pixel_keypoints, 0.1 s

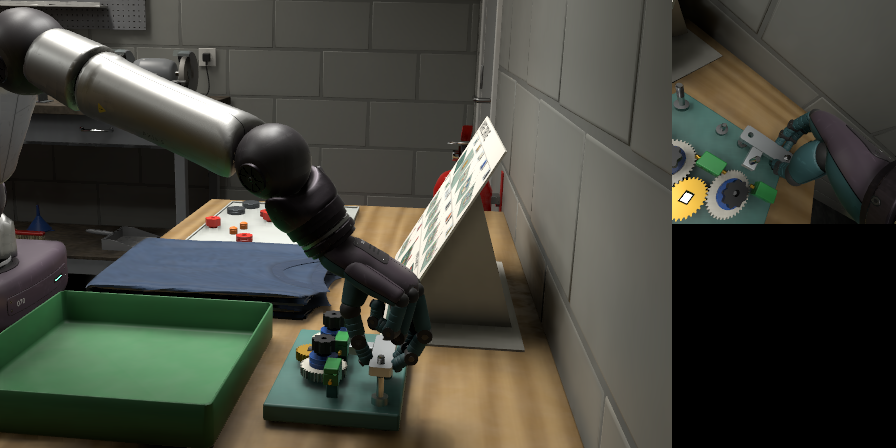R 50 139 864, -1 97 25, 99 4 -11, 19, tips 16 29 124, 24 63 125, 7 63 126, -10 43 56, -22 42 51. Base. Camera 412, 2 -97 -24

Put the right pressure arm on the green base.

R548541502535701501557703503t501520494i499491498m499491496r500500500l500500500
